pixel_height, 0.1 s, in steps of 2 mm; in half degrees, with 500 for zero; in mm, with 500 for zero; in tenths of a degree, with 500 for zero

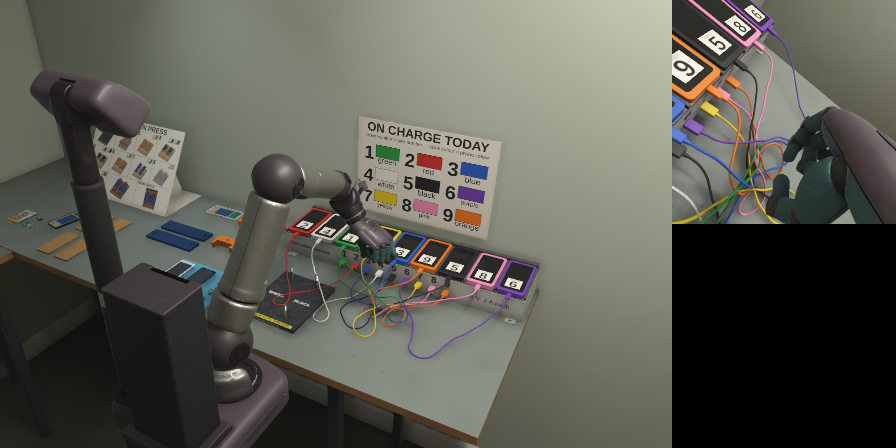R 108 841 1272, 0 100 1, 88 0 -48, 6, tips 18 32 106, 18 62 108, 6 43 74, -10 40 66, -21 40 59. Base. Camera 1802, 0 49 87, 100 0 0

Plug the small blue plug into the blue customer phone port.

R367262497499500501499t500499500i500499500m500500500l500500500 B500500500
